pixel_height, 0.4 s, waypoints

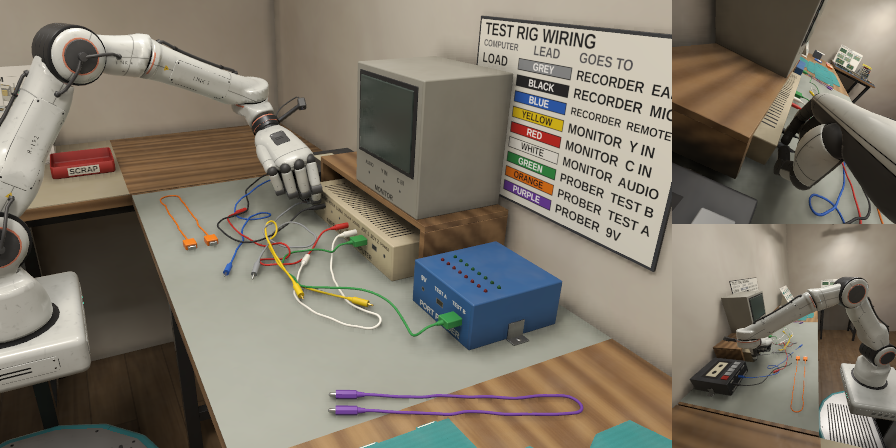R -58 486 1218, 27 96 -4, 41 -15 -90, 0, tips 24 54 154, 26 78 157, 9 64 89, -15 61 79, -31 59 72. Base. Camera 519, 0 40 92, 100 0 0

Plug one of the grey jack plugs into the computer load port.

R314202035500499500501t505529481i506472479m500499500r500500500l501499500 B500500500
